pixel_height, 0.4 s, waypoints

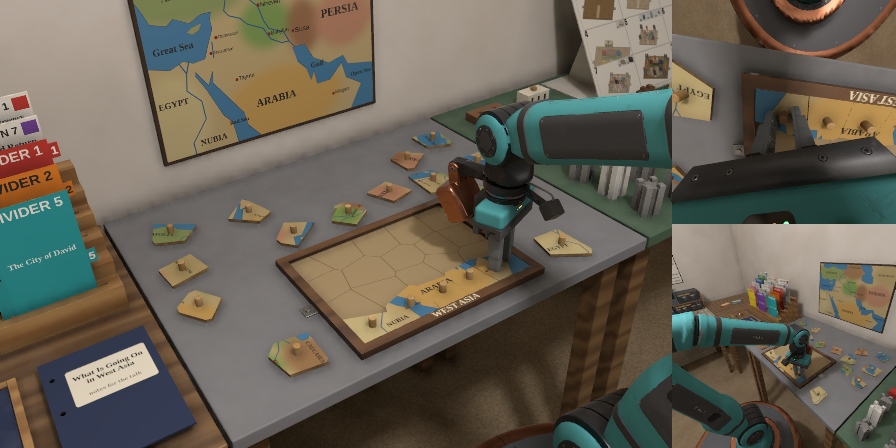R 227 676 901, 0 100 0, -62 0 -79, 22. Camera 702, -3 55 83, 100 6 0

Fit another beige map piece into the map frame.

R500248045499501500506
